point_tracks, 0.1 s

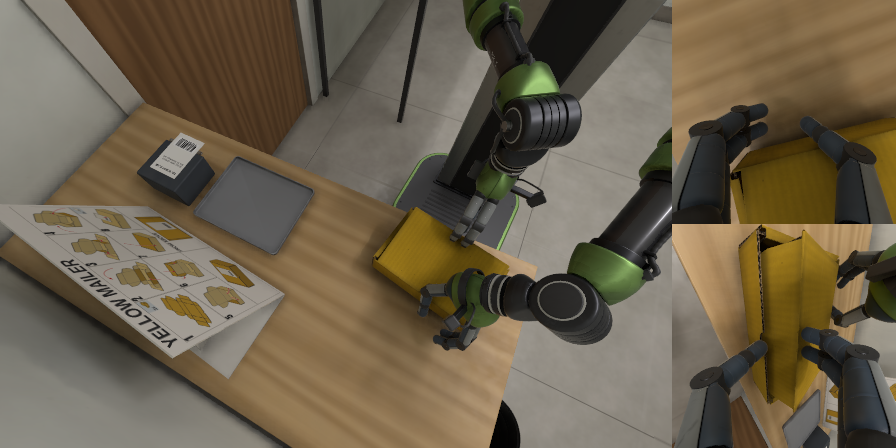R 249 15 608, -30 81 50, -43 35 -83, 37, tips 0 -27 146, 12 27 147, -12 27 147. L 184 186 583, -32 59 74, -55 -75 36, 35, tips 0 27 146, 12 -26 146, -12 -25 146. Base. Camera 670, -5 -41 -91
0: (496.2, 176.0, 0.548)
1: (463.4, 225.3, 0.632)
2: (460.6, 236.2, 0.584)
3: (0.000, -0.027, 0.146)
4: (0.012, 0.027, 0.147)
5: (-0.012, 0.027, 0.147)
10: (474.9, 295.5, 0.494)
11: (423.4, 309.6, 0.593)
12: (442.7, 335.0, 0.573)
13: (0.000, 0.027, 0.146)
14: (0.012, -0.026, 0.146)
15: (-0.012, -0.025, 0.146)
base: (0.000, 0.000, 0.000)

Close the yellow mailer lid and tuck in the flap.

0: (493.9, 181.4, 0.546)
1: (463.5, 225.2, 0.640)
2: (458.9, 238.4, 0.600)
3: (0.000, -0.027, 0.145)
4: (0.012, 0.024, 0.146)
5: (-0.012, 0.025, 0.147)
10: (474.7, 294.8, 0.496)
11: (423.3, 309.0, 0.595)
12: (442.8, 334.6, 0.575)
